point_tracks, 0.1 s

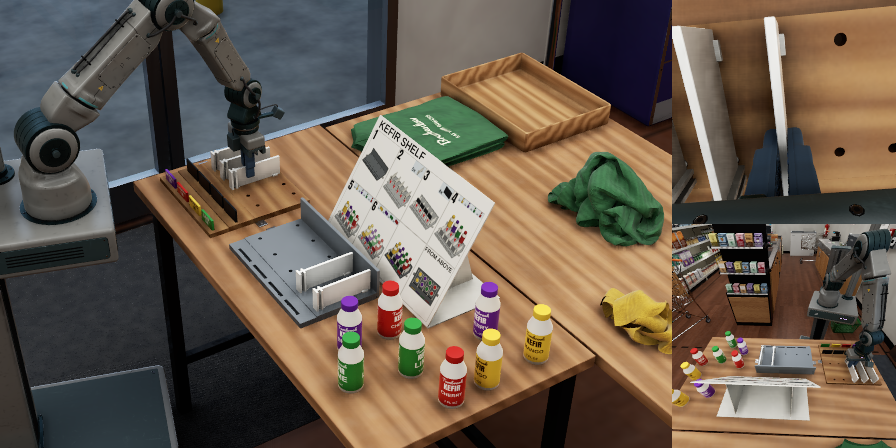R -217 -132 2621, 1 81 58, 52 49 -70, 5. Base. Camera 1438, 0 -82 -58
0: (244.8, 128.0, 2.552)
1: (245.4, 167.6, 2.630)
2: (250.1, 172.3, 2.612)
base: (0.000, 0.000, 0.000)

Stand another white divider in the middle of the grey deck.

0: (244.8, 125.8, 2.548)
1: (245.9, 166.0, 2.624)
2: (249.7, 169.7, 2.610)
